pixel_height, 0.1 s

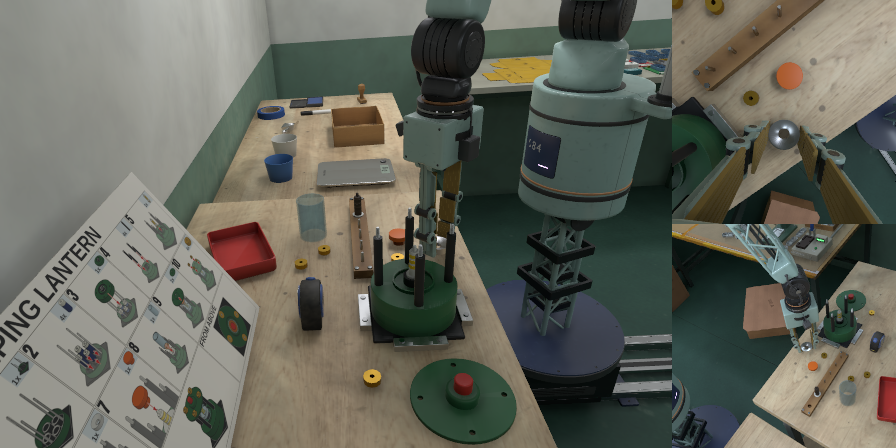R 162 478 774, 0 100 0, 70 0 71, 47. Base. Camera 525, -3 49 87, 100 6 0

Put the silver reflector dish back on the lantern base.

R437212098500500500494
